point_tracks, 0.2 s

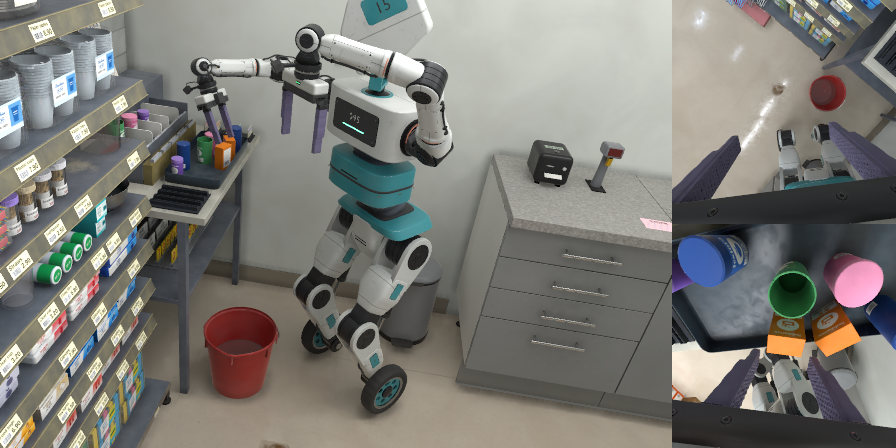R -410 -319 2145, 26 91 32, 42 -40 81, 69. L -93 -224 1534, -12 86 49, -62 -45 64, 128. Base. Camera 952, 12 -86 -49
0: (212.7, 104.2, 2.106)
1: (216.2, 139.6, 2.108)
2: (230.2, 132.7, 2.181)
10: (303.9, 93.2, 1.475)
11: (283.8, 127.8, 1.581)
12: (316.5, 148.1, 1.486)
base: (0.000, 0.000, 0.000)

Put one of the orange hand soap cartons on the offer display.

0: (212.8, 104.4, 2.107)
1: (216.4, 139.8, 2.109)
2: (230.4, 132.9, 2.182)
10: (303.9, 93.2, 1.474)
11: (283.8, 127.8, 1.581)
12: (316.5, 148.1, 1.486)
